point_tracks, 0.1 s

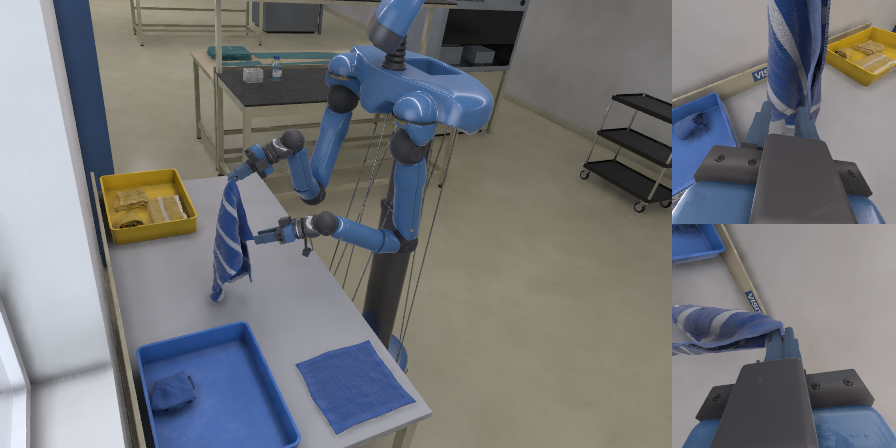R -323 -145 1539, -83 54 -12, -40 -74 -54, 5. L -246 43 1601, -96 20 20, 13 -31 94, 37. Base. Camera 2045, 11 -84 -54
0: (264.4, 156.4, 1.554)
1: (233.7, 179.6, 1.546)
2: (229.6, 173.3, 1.532)
10: (294.2, 229.0, 1.576)
11: (261.8, 233.5, 1.627)
12: (256.9, 239.3, 1.574)
base: (0.000, 0.000, 0.000)

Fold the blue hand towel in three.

0: (264.5, 156.5, 1.554)
1: (233.6, 179.3, 1.545)
2: (229.9, 173.5, 1.533)
10: (294.2, 229.0, 1.577)
11: (261.8, 233.4, 1.627)
12: (256.9, 239.2, 1.574)
